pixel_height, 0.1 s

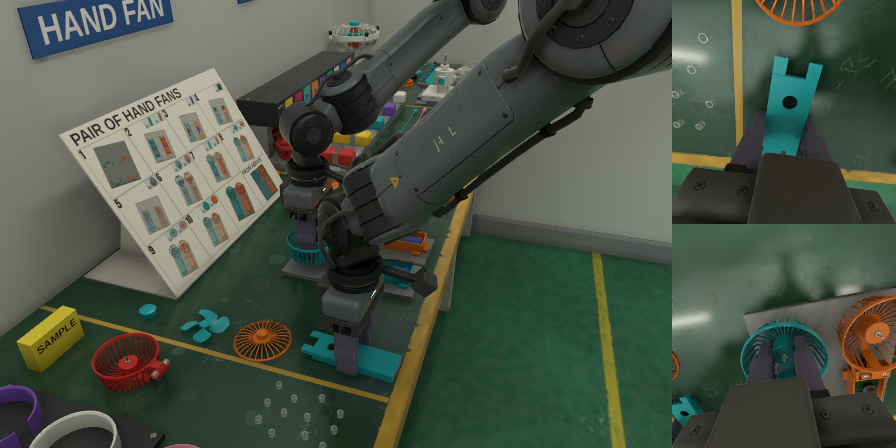R -51 479 758, 0 100 -1, 34 1 94, 25. L 16 507 526, 0 100 0, 40 0 92, 40. Base. Camera 524, -1 50 87, 100 2 0

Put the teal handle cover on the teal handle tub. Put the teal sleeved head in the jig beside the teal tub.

R311247039500500500495 L353351017500500500491 B500500500
